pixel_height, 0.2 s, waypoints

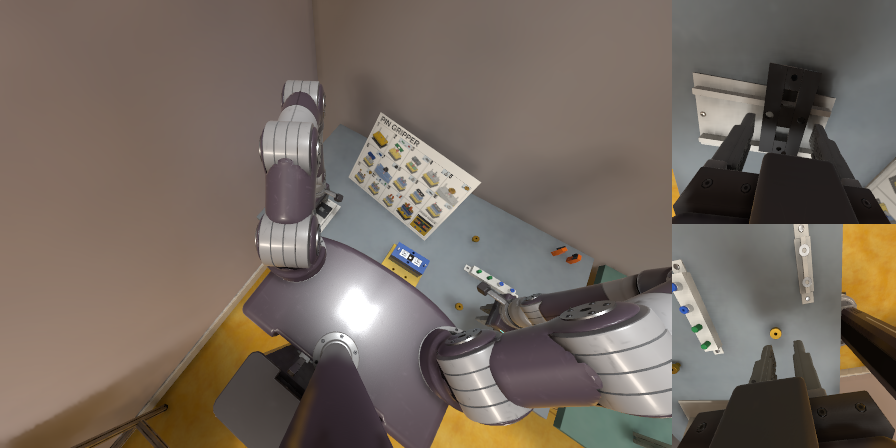R 443 776 25, 0 100 0, -57 0 -82, 25. L -70 885 448, 0 100 1, 57 -1 82, 70. Base. Camera 924, 0 92 38, 100 0 0

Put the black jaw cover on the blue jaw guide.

R484314149500499500500 L318206029501500500500 B500500500
